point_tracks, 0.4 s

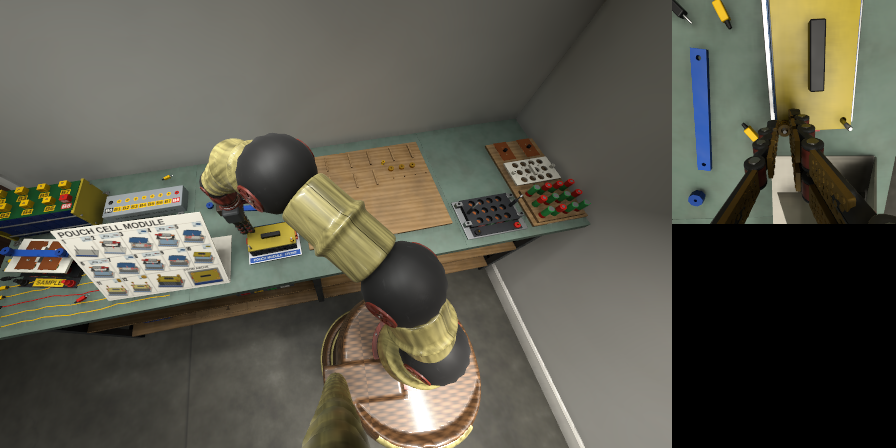R -323 12 941, -1 45 89, 20 88 -44, 12. Camera 942, 1 -45 -89
0: (235.3, 210.2, 0.833)
1: (246.3, 222.6, 0.947)
2: (246.7, 230.2, 0.934)

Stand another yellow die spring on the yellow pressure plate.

0: (236.1, 211.1, 0.838)
1: (246.9, 222.1, 0.955)
2: (247.4, 232.1, 0.936)
